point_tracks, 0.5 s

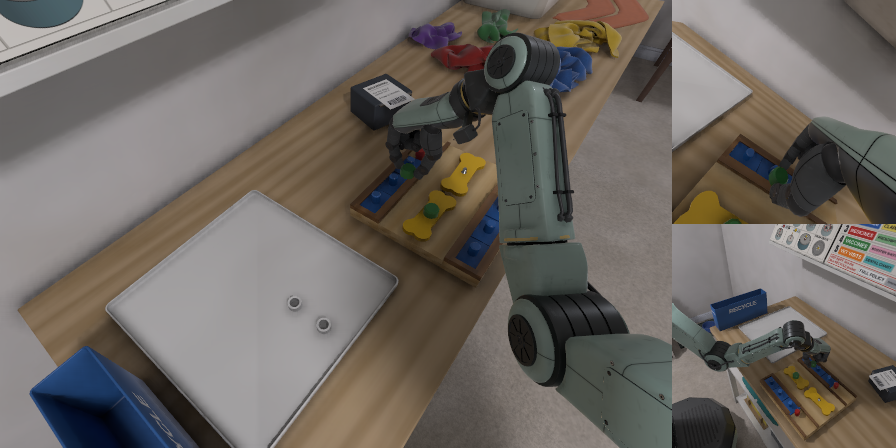R 143 -112 689, 3 63 78, -75 -50 43, 12, tips 19 35 148, 20 78 150, 8 54 76, -13 51 68. Base. Camera 573, -3 -63 -78
0: (418.2, 111.1, 0.596)
1: (415.7, 168.7, 0.683)
2: (401.7, 161.6, 0.696)
3: (0.019, 0.035, 0.148)
4: (0.020, 0.078, 0.150)
5: (0.008, 0.054, 0.076)
6: (-0.013, 0.051, 0.068)
base: (0.000, 0.000, 0.000)

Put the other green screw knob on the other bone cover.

0: (476.8, 100.0, 0.628)
1: (465.3, 154.4, 0.719)
2: (455.4, 151.8, 0.725)
3: (0.020, 0.044, 0.146)
4: (0.022, 0.069, 0.147)
5: (0.008, 0.053, 0.077)
